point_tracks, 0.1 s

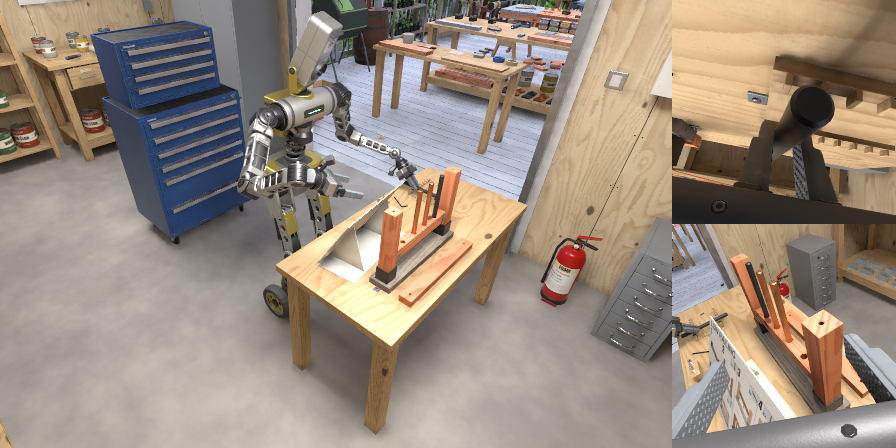R 54 -124 1372, 84 13 53, 38 56 -74, 100. L 421 -194 2141, 54 84 1, 67 -43 60, 18. Base. Camera 1860, 2 -80 -59
0: (320.6, 179.5, 1.308)
1: (344.1, 177.7, 1.416)
2: (358.7, 195.2, 1.328)
10: (403.0, 166.7, 2.141)
11: (417.2, 184.7, 2.153)
12: (413.2, 187.4, 2.130)
base: (0.000, 0.000, 0.000)

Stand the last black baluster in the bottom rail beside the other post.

0: (320.6, 179.5, 1.308)
1: (344.2, 177.7, 1.416)
2: (358.8, 195.2, 1.328)
10: (403.4, 161.9, 2.112)
11: (416.8, 180.9, 2.115)
12: (414.4, 182.3, 2.103)
